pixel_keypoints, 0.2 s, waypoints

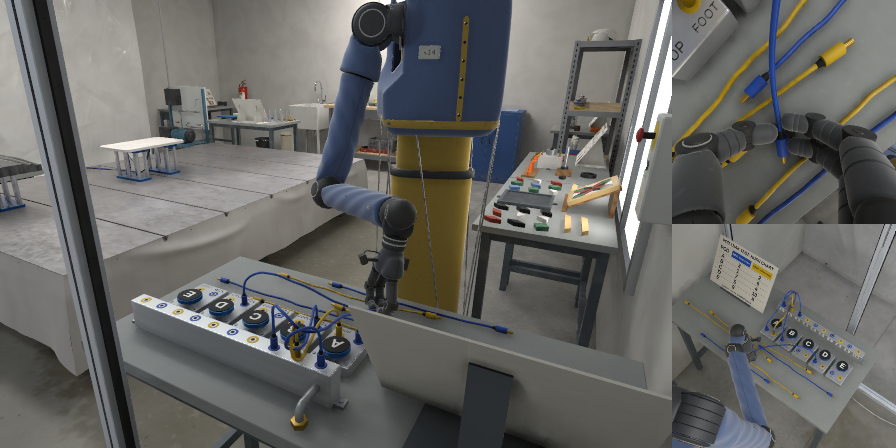R 109 227 1125, -19 95 24, -23 -28 93, 7, tips 0 -19 159, 15 6 160, -15 15 160. Base. Camera 605, 0 -94 -34

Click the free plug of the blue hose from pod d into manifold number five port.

R551565500542632503540626497t500510495i500495496m500494497 B500500500
